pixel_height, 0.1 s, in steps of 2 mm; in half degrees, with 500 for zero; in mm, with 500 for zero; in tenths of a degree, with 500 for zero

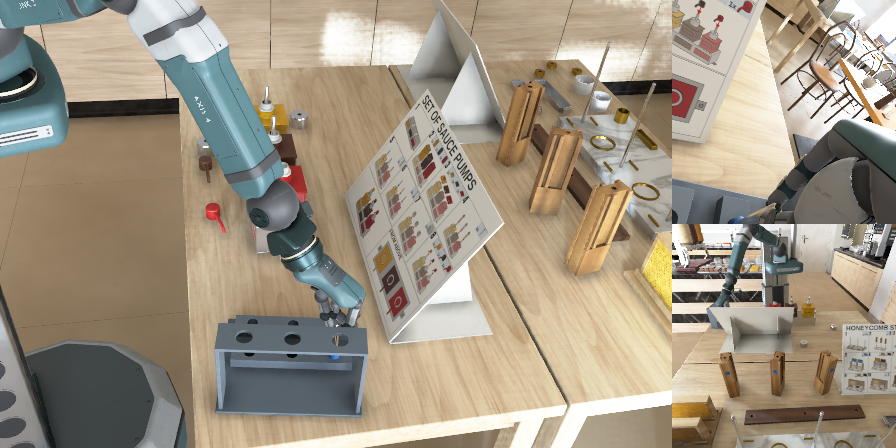R 58 825 738, 0 100 0, 89 0 -46, 0, tips 15 35 124, 16 55 125, 6 44 65. Base. Camera 1723, 4 64 77, 100 -7 0

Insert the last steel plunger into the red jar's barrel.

R335308463500499500501t501506498i501494498m500500500 B500500500
